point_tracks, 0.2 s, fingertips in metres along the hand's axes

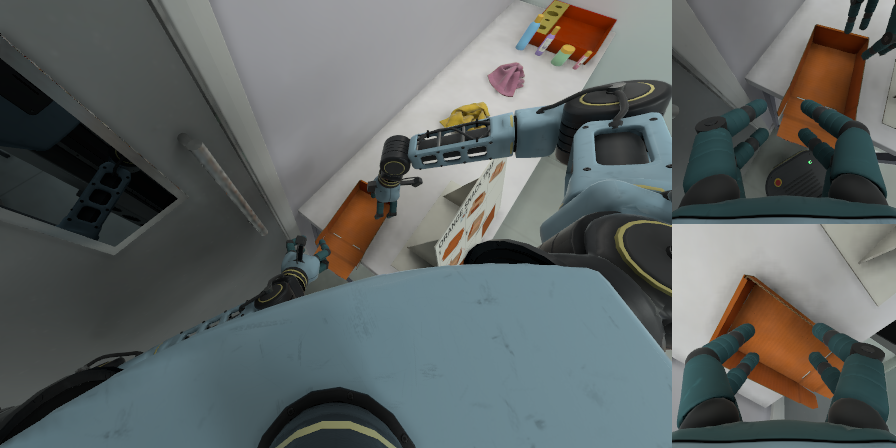R 141 -60 700, 3 41 91, 8 91 -41, 59, tips 19 -38 131, 19 37 131, -19 37 131, -19 -37 131. L -65 62 595, 16 -39 91, 98 20 -8, 34, tips 18 25 131, 19 -25 131, -19 -26 131, -19 25 131. Base. Head -17 66. Camera 717, 0 -41 -91
0: (387.2, 181.5, 0.591)
1: (378.2, 193.0, 0.716)
2: (382.3, 215.0, 0.684)
3 thumb: (0.019, -0.038, 0.131)
4 index: (0.019, 0.037, 0.131)
5 middle: (-0.019, 0.037, 0.131)
6 ring: (-0.019, -0.037, 0.131)
10: (296.4, 273.0, 0.486)
11: (320.4, 248.3, 0.593)
12: (300.8, 244.2, 0.597)
13 thumb: (0.018, 0.025, 0.131)
14 index: (0.019, -0.025, 0.131)
15 middle: (-0.019, -0.026, 0.131)
16 ring: (-0.019, 0.025, 0.131)
base: (0.000, 0.000, 0.000)
head: (-0.302, 1.151)

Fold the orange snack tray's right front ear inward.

0: (383.5, 180.6, 0.592)
1: (378.6, 192.2, 0.717)
2: (377.6, 214.2, 0.685)
4 index: (0.019, 0.038, 0.131)
5 middle: (-0.019, 0.038, 0.131)
6 ring: (-0.019, -0.038, 0.131)
10: (296.4, 273.0, 0.486)
11: (320.4, 248.4, 0.593)
12: (300.7, 244.2, 0.597)
15 middle: (-0.019, -0.025, 0.131)
head: (-0.300, 1.149)
